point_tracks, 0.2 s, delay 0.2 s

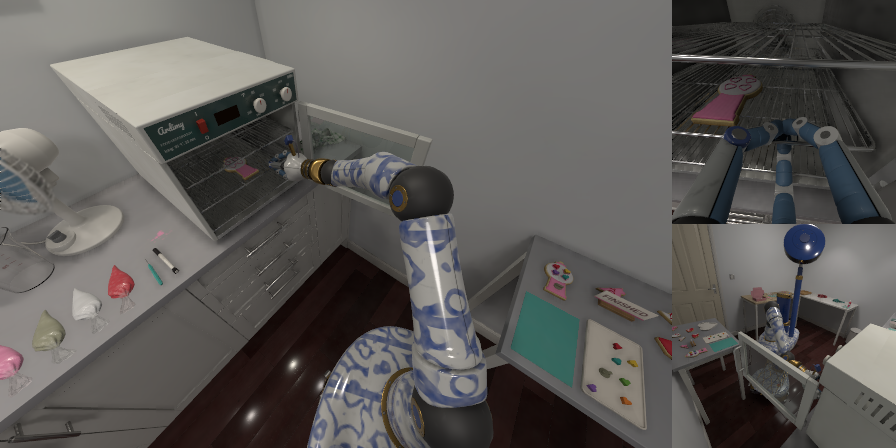R -210 -206 770, -81 -26 52, 57 -21 79, 1, tips 0 -7 146, 6 1 145, -10 6 146. Base. Head 15 50. Camera 666, 0 -64 -77
0: (298.9, 166.7, 0.707)
1: (270.6, 162.2, 0.761)
2: (275.4, 162.3, 0.778)
3: (0.000, -0.007, 0.146)
4: (0.006, 0.001, 0.145)
5: (-0.010, 0.006, 0.146)
base: (0.000, 0.000, 0.000)
head: (0.264, 0.881)

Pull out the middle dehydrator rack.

0: (307.6, 171.2, 0.695)
1: (274.9, 166.6, 0.739)
2: (286.2, 166.5, 0.778)
3: (0.000, 0.017, 0.129)
4: (-0.024, -0.013, 0.119)
5: (0.020, -0.012, 0.120)
